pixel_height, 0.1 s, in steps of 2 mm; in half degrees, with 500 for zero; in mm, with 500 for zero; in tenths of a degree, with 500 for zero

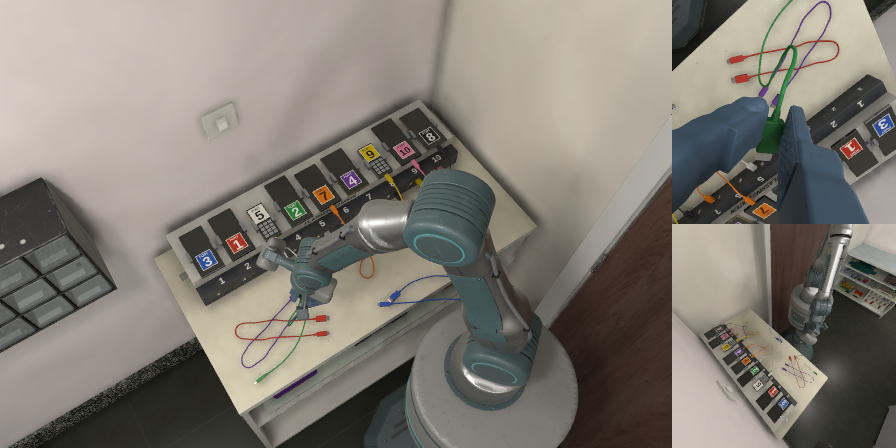R -122 1300 529, -21 97 13, -90 -24 37, 14. Base. Camera 2403, -3 88 48, 100 3 0

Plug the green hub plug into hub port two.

R294294528498484492494
